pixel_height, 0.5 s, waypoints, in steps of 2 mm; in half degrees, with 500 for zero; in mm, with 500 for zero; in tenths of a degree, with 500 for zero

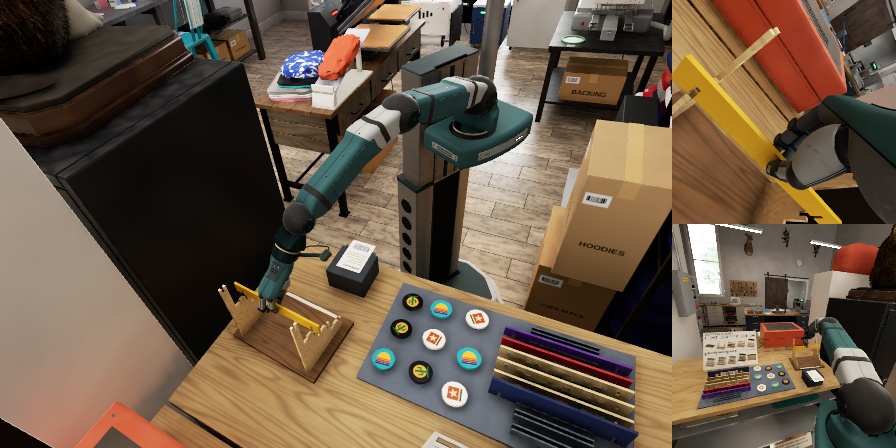R -254 801 586, -21 97 9, -54 -4 -84, 2, tips 15 39 124, 24 55 125, 6 56 124. Base. Camera 1845, -9 68 73, 99 13 0

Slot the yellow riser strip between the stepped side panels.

R275306517501500500498t500504499i499498499m499498499
